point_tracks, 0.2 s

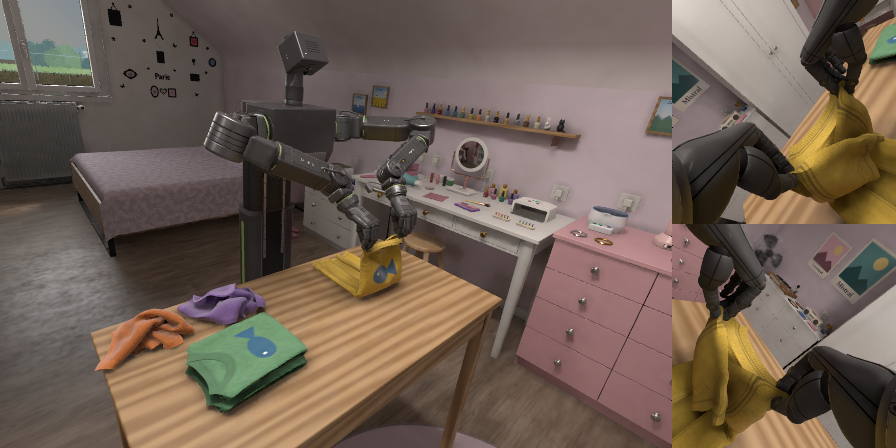R 89 59 987, 3 95 31, 88 12 -46, 0, tips 12 31 104, 18 41 105, 2 39 106, -10 37 101, -24 40 92. L 191 32 1075, -3 97 26, -37 -25 89, 0, tips 11 -29 105, 14 -41 105, 4 -40 105, -10 -38 102, -23 -40 92. Base. Camera 1387, 8 -92 -37
0: (367.0, 202.3, 0.949)
1: (363.9, 243.6, 0.991)
2: (370.5, 244.6, 0.982)
3: (0.012, 0.031, 0.104)
4: (0.018, 0.041, 0.105)
5: (0.002, 0.039, 0.106)
6: (-0.010, 0.037, 0.101)
7: (-0.024, 0.040, 0.092)
10: (401.2, 194.6, 1.044)
11: (396.4, 232.8, 1.084)
12: (399.9, 234.6, 1.066)
13: (0.011, -0.029, 0.105)
14: (0.014, -0.041, 0.105)
15: (0.004, -0.040, 0.105)
16: (-0.010, -0.038, 0.102)
17: (-0.023, -0.040, 0.092)
base: (0.000, 0.000, 0.000)

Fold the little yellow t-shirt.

0: (355.8, 201.2, 0.977)
1: (355.0, 241.7, 1.017)
2: (361.4, 242.4, 1.007)
3: (0.015, 0.046, 0.098)
4: (0.016, 0.030, 0.100)
5: (0.004, 0.033, 0.103)
6: (-0.010, 0.038, 0.102)
7: (-0.023, 0.040, 0.092)
10: (391.2, 193.6, 1.074)
11: (387.7, 231.4, 1.109)
12: (391.0, 232.9, 1.091)
13: (0.015, -0.047, 0.098)
14: (0.016, -0.031, 0.101)
15: (0.004, -0.036, 0.103)
